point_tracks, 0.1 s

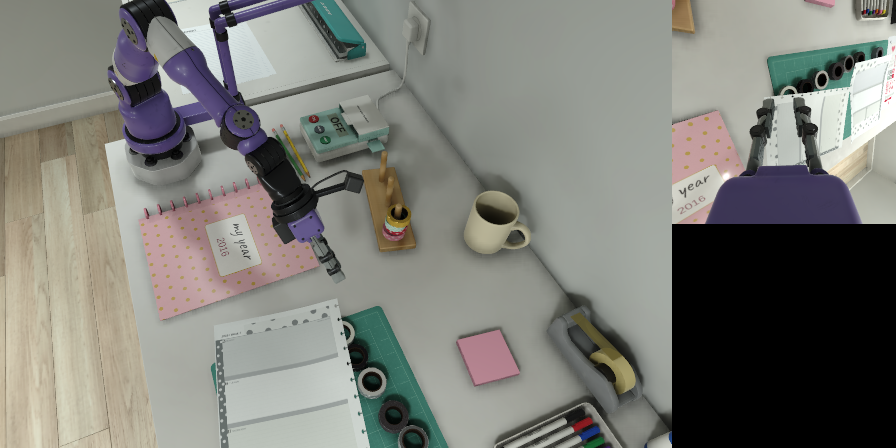R -3 69 759, 45 77 45, 18 42 -89, 23. Camera 768, 0 -59 -81
0: (296.0, 206.6, 0.704)
1: (330.9, 260.1, 0.778)
2: (335.9, 273.9, 0.739)

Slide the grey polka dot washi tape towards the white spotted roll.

0: (297.8, 229.3, 0.710)
1: (340.8, 280.8, 0.773)
2: (338.7, 297.3, 0.735)
